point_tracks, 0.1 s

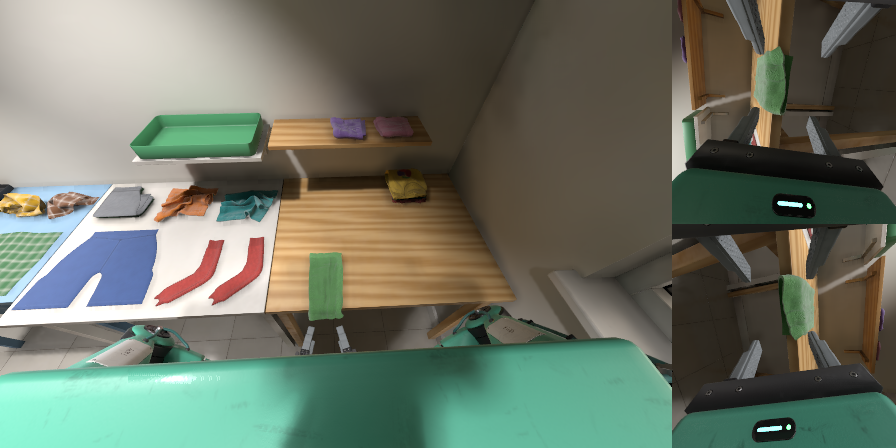R 17 363 716, -27 -52 81, -9 -83 -56, 70. L -79 364 715, 17 -55 82, -5 82 56, 71. Base. Head -3 52. Camera 791, 0 -62 -78
0: (352.9, 376.9, 0.619)
1: (341.4, 343.8, 0.741)
2: (339.4, 328.6, 0.691)
10: (298.9, 378.9, 0.617)
11: (310.3, 344.3, 0.741)
12: (310.0, 329.0, 0.690)
base: (0.000, 0.000, 0.000)
head: (-0.051, 0.900)

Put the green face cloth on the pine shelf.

0: (353.1, 374.8, 0.622)
1: (341.6, 342.3, 0.745)
2: (339.6, 327.0, 0.695)
10: (298.6, 377.3, 0.620)
11: (310.1, 343.0, 0.744)
12: (309.7, 327.7, 0.693)
